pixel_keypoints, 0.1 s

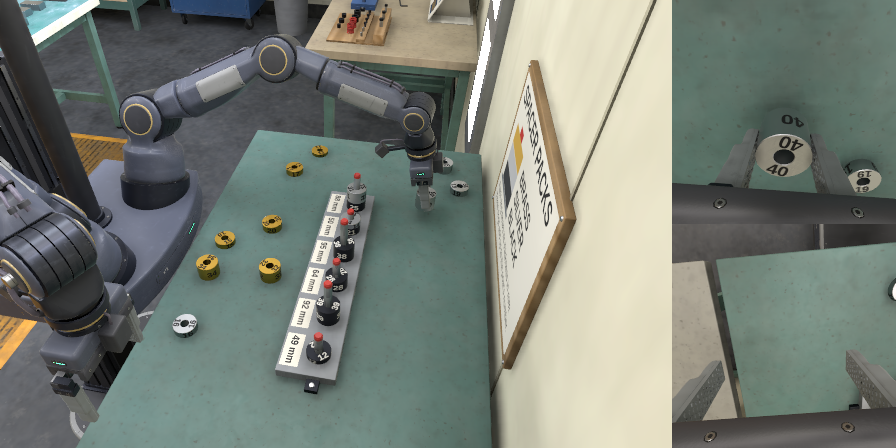R -299 197 677, -1 74 67, 19 -66 73, 110. L 214 -65 1200, 20 75 63, 18 -66 73, 44. Base. Camera 1666, 1 -74 -67

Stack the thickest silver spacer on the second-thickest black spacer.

R248635500 L579369457585427455584445465
